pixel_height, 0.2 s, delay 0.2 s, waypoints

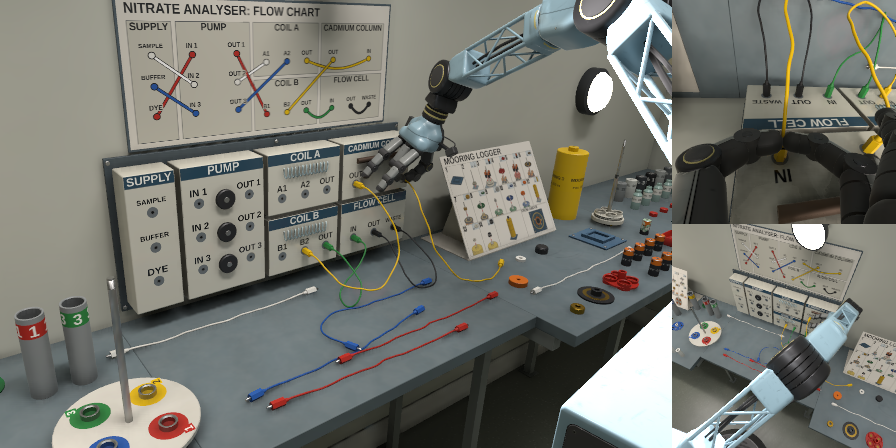R 186 415 1372, -33 94 13, -75 -17 -65, 0, tips 0 -13 158, 30 108 169, 0 8 160, -30 108 169. Base. Camera 652, 1 37 93, 100 -3 0

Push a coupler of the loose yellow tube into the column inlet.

R402179238501500501516t500492500i500517488m500511500r500517488 B500500500
